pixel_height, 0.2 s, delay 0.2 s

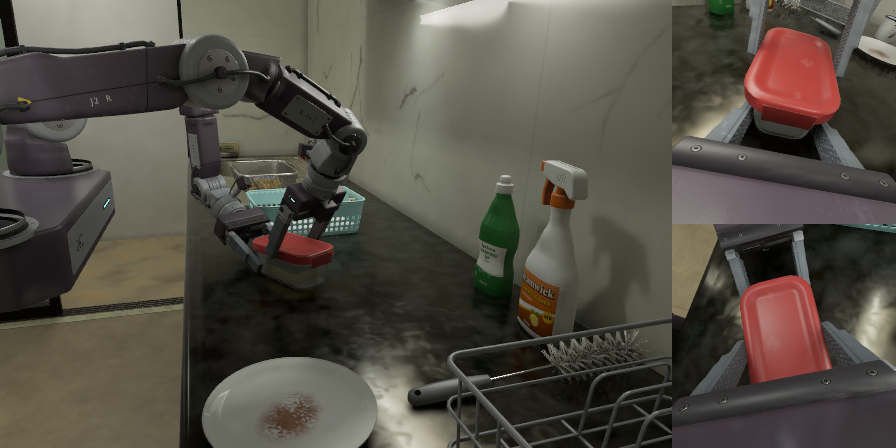R -79 306 881, -35 87 35, 69 -1 72, 97. L -124 357 924, 65 44 -62, -69 -1 -73, 77. Camera 377, 0 29 96, 100 -2 0

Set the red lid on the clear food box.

R292246066499500501496 L272259021500501500497
